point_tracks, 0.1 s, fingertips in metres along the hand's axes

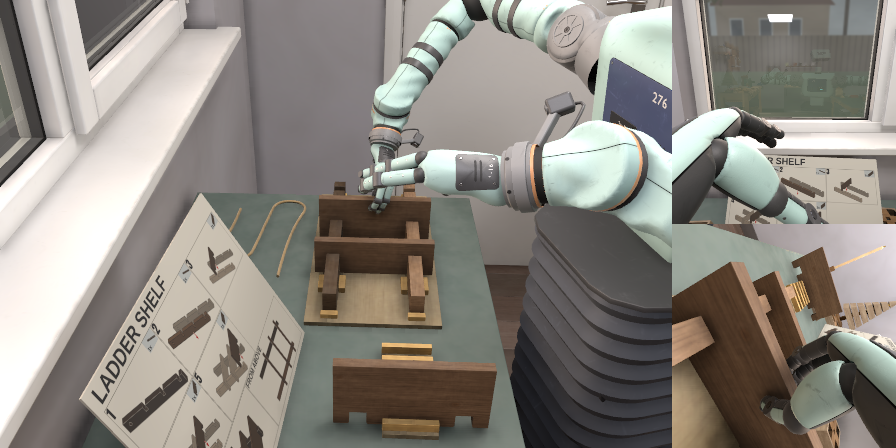R 77 -39 1367, -32 86 40, 9 45 -89, 13, tips 15 29 103, 19 55 105, 4 54 103. L 76 -42 726, -43 16 89, 90 9 42, 81, tips 13 10 103, 18 -89 104, 3 -89 105. Base. Camera 764, -1 -85 -53
0: (395.0, 148.9, 1.319)
1: (372.5, 200.1, 1.382)
2: (374.8, 207.1, 1.353)
3 thumb: (0.015, 0.029, 0.103)
4 index: (0.019, 0.055, 0.105)
5 middle: (0.004, 0.054, 0.103)
10: (477.8, 155.3, 0.619)
11: (447.5, 188.2, 0.747)
12: (365.4, 177.7, 0.705)
13 thumb: (0.013, 0.010, 0.103)
14 index: (0.018, -0.089, 0.104)
15 middle: (0.003, -0.089, 0.105)
base: (0.000, 0.000, 0.000)

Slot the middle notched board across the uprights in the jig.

0: (395.1, 144.8, 1.315)
1: (372.4, 196.0, 1.379)
2: (374.9, 203.5, 1.348)
3 thumb: (0.015, 0.028, 0.103)
4 index: (0.019, 0.057, 0.105)
5 middle: (0.004, 0.055, 0.103)
10: (477.6, 155.3, 0.619)
11: (447.3, 188.2, 0.747)
12: (365.2, 177.7, 0.705)
